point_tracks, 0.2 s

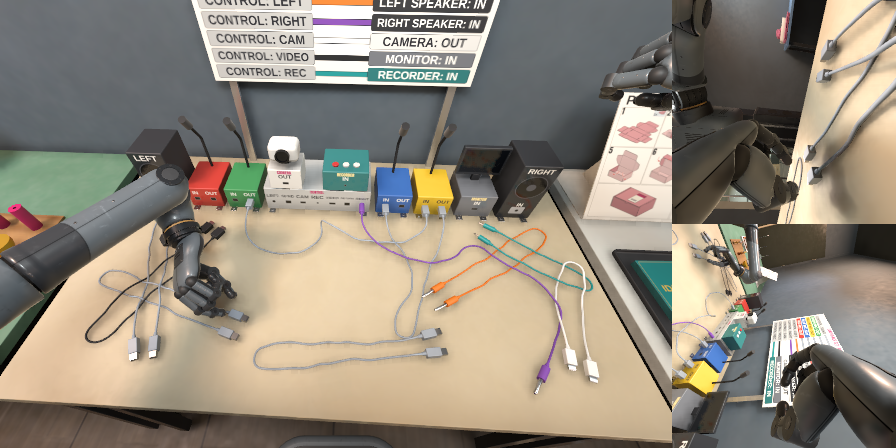R 395 -175 417, 2 -11 99, -93 -38 -3, 9, tips 17 28 108, 25 64 109, 6 44 75, -13 40 67. L -214 148 585, 70 63 35, 10 -57 82, 11, tips 17 -27 124, 25 -65 124, 6 -44 75, -13 -40 66. Base. Head 0 50. Camera 600, 0 -64 -77
0: (737.2, 57.1, 0.298)
1: (633.2, 99.0, 0.417)
2: (614.0, 90.8, 0.417)
3: (0.017, 0.028, 0.108)
4: (0.025, 0.064, 0.109)
5: (0.006, 0.044, 0.075)
6: (-0.013, 0.040, 0.067)
10: (168.2, 264.0, 0.543)
11: (226.9, 294.0, 0.598)
12: (220.4, 306.6, 0.572)
13: (0.017, -0.027, 0.124)
14: (0.025, -0.065, 0.124)
15: (0.006, -0.044, 0.075)
16: (-0.013, -0.040, 0.066)
base: (0.000, 0.000, 0.000)
head: (-0.001, 0.874)

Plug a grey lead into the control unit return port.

0: (737.4, 57.2, 0.298)
1: (633.2, 99.1, 0.417)
2: (614.1, 90.9, 0.416)
6: (-0.013, 0.041, 0.066)
10: (168.7, 264.6, 0.543)
11: (227.0, 294.8, 0.598)
12: (220.5, 307.5, 0.573)
13: (0.016, -0.027, 0.124)
